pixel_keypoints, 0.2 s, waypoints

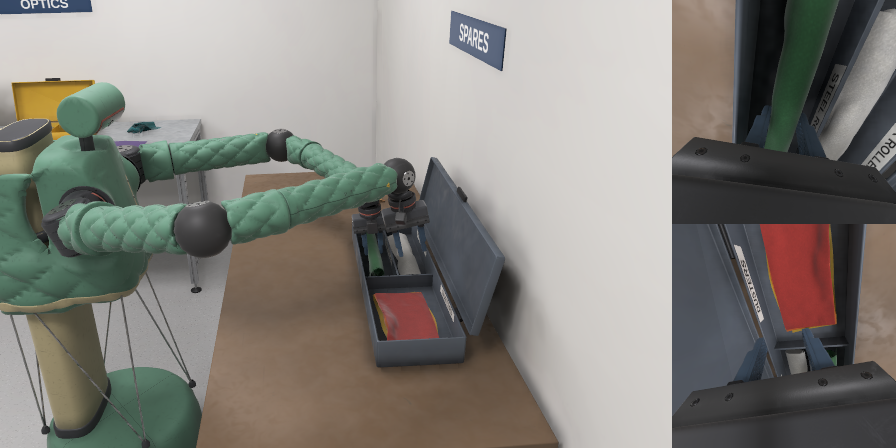R 198 64 1527, 22 88 42, -97 23 3, 50. L 117 81 1838, 11 90 42, 99 -12 1, 34. Base. Camera 1686, -2 -91 -42

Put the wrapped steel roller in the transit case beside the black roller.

R566474500 L533487502542538502528540501 B500500500
